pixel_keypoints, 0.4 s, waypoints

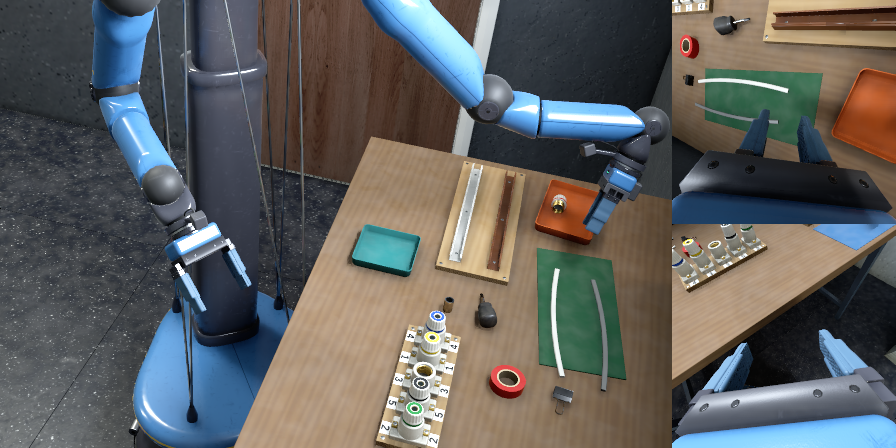R -208 127 1535, 47 88 0, -70 38 -60, 94. L 525 0 1732, -42 87 27, 18 -22 96, 41. Base. Camera 1959, 8 -77 -63

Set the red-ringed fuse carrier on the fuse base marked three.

R354516500 L772380553739451542758463547 B500500500
